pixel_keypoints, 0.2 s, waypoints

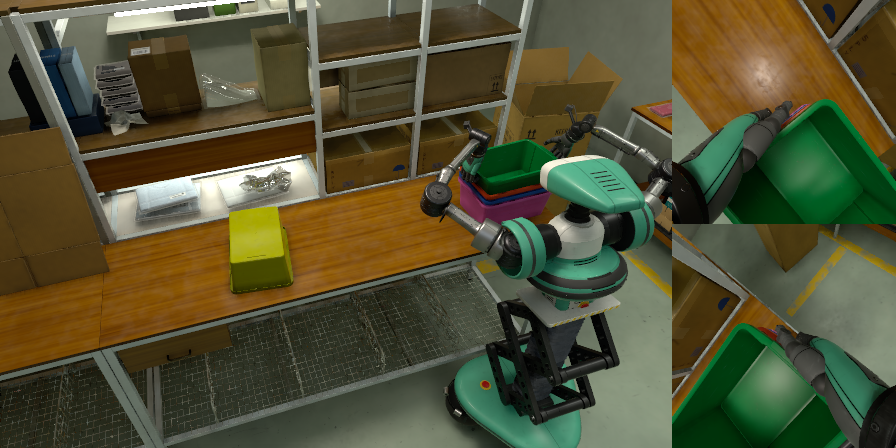R 844 -289 2058, -82 44 37, 49 20 85, 0, tips 65 95 80, 23 84 106, 5 88 112, -14 81 107, -32 68 91. L 583 -225 2007, 68 21 70, 66 -59 -46, 0, tips 64 -96 80, 23 -83 106, 5 -87 112, -14 -81 107, -32 -70 92. Base. Camera 1401, -3 -76 -65

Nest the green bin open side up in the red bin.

R729376502700396501701399501t500500500i500496499m501494501r501497500l500499499 L629404503645415502642420502t500500500i500502499m500505500r501504500l500502500 B500500500
